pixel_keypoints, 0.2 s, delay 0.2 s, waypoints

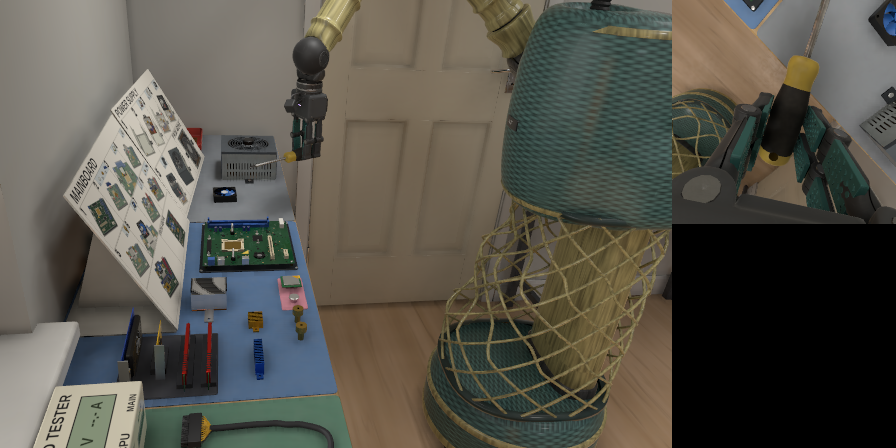R -76 -191 1437, -7 89 46, -63 -40 67, 32. Base. Camera 638, 7 -89 -45

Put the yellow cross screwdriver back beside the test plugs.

R480316470480389479475386463 B500500500
